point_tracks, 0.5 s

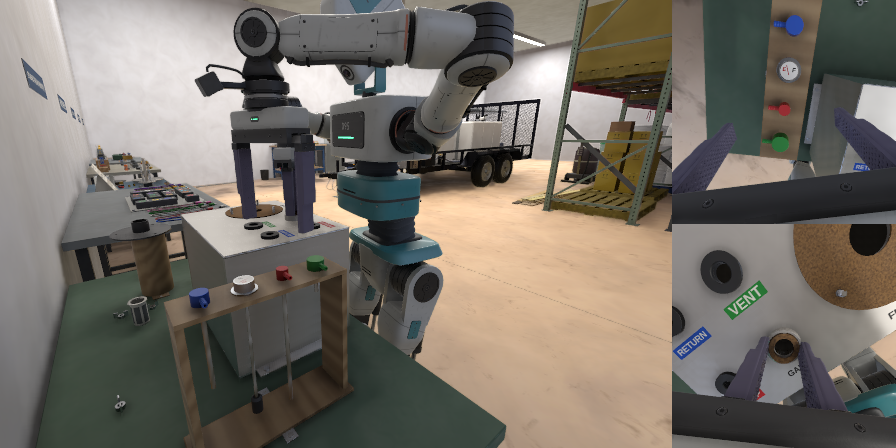R -119 -41 855, 2 96 28, 16 -27 95, 39. L -99 -11 508, 2 96 28, -78 -16 61, 128. Base. Camera 522, -2 -96 -28
0: (289.4, 164.0, 0.822)
1: (288.7, 210.8, 0.828)
2: (294.8, 205.9, 0.883)
10: (268.5, 140.3, 0.475)
11: (246.8, 210.0, 0.553)
12: (307.0, 223.6, 0.464)
base: (0.000, 0.000, 0.000)

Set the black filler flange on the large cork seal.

0: (288.2, 158.9, 0.819)
1: (286.7, 206.4, 0.818)
2: (294.4, 200.7, 0.886)
10: (268.5, 140.1, 0.475)
11: (246.8, 209.8, 0.553)
12: (307.0, 223.3, 0.464)
